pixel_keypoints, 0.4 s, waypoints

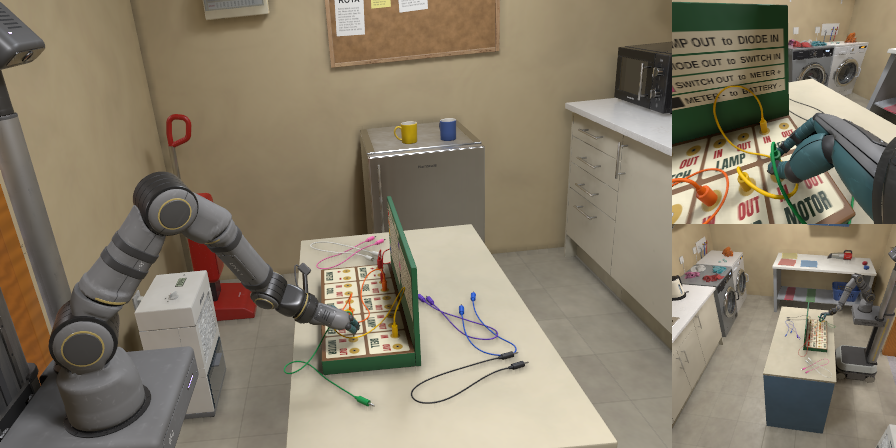R 37 225 1262, 46 40 79, 78 24 -57, 3, tips 12 27 105, 14 47 106, 5 38 54. Base. Camera 756, -9 -92 -37

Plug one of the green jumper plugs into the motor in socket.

R490635503512654502519658505t502509498i501491497m500500499 B500500500
